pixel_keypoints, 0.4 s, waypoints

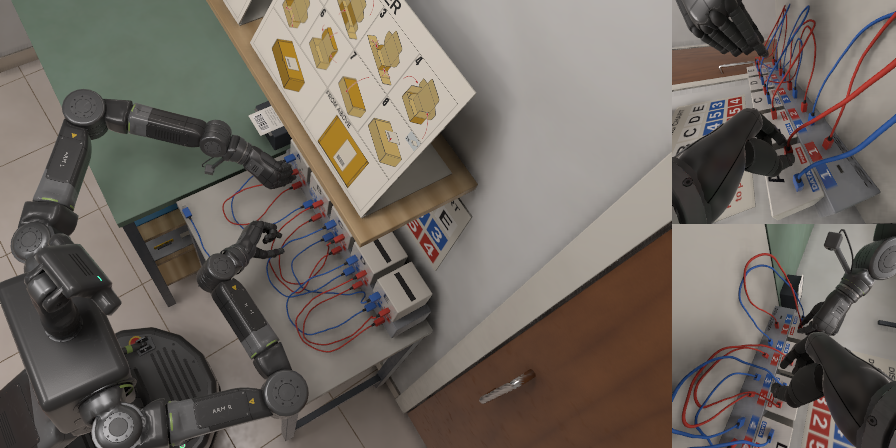R -145 47 1533, 77 13 63, -17 -90 40, 14, tips 15 26 125, 15 67 125, 6 43 74, -10 40 66, -22 39 60. L -122 -133 1613, 67 -9 73, -47 -82 33, 1, tips 15 -35 125, 15 -59 127, 7 -44 64, -10 -43 58, -22 -41 53. Base. Camera 1544, 8 -41 -91

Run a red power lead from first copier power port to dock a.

R400518500443534501441519499t500500500i500500500m500500500r500500499l500500500 L421424502455419501457425502t501490497i501510497m500500500r500500500l500500500 B500500500
